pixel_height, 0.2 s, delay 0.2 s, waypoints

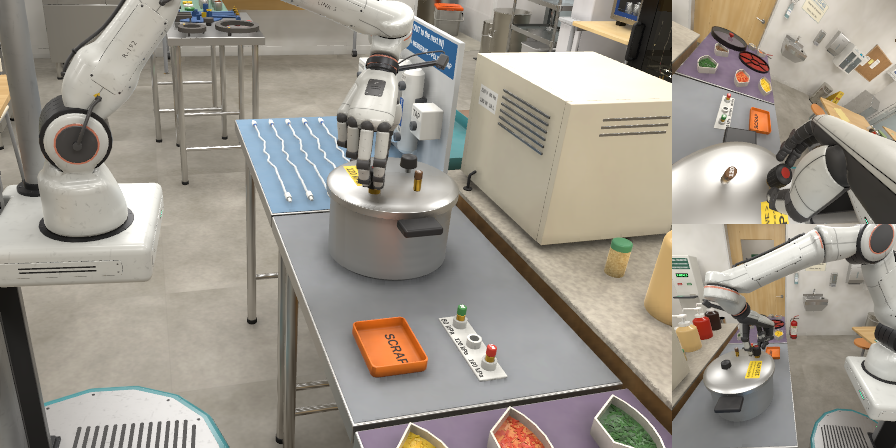R 106 516 1222, 0 100 1, -28 1 -96, 47, tips 22 32 177, 33 101 178, 9 101 178, -15 58 90, -31 56 81. Base. Camera 735, 2 46 89, 100 -5 0

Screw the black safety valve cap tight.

R376170222500453499501t500500500i500500500m500500500r500500503l500500502 B500500500
